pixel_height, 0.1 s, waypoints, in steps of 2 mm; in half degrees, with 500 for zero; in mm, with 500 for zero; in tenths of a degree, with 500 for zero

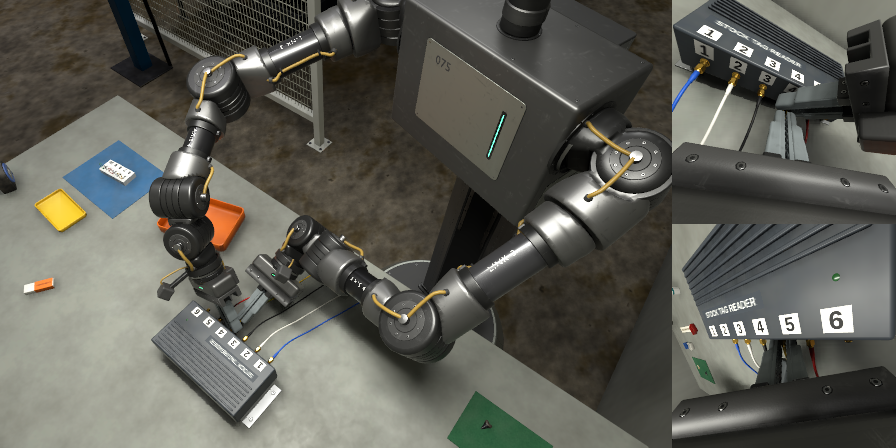R -208 889 390, 31 81 -49, -65 56 51, 8. L -186 888 409, -64 48 -60, -76 -26 60, 2. Base. Camera 1786, 0 81 59, 100 0 0

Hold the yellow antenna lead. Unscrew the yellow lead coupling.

R234325448531500539492 L244315449501500501499 B500500499
